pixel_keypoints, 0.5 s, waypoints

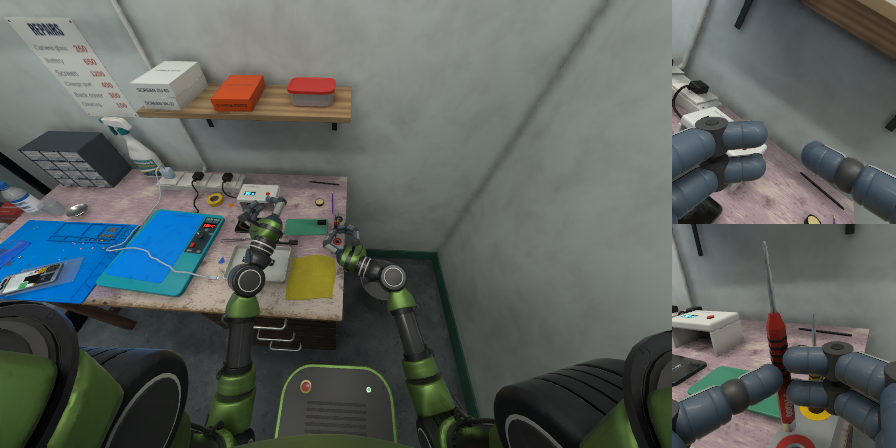R 0 14 728, -41 -72 57, 91 -32 25, 1, tips 0 -10 130, 12 8 130, -12 8 130. L -212 -68 651, -28 -74 61, 86 -47 -18, 20, tips 0 19 130, 12 -18 131, -12 -18 131. Base. Head 2 52. Camera 1328, 0 -62 -78

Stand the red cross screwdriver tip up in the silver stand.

R518550501499510511502507508t500504498i500498498m500498499 L430510500t500501500i500500500m500500500 B500500500 E499500
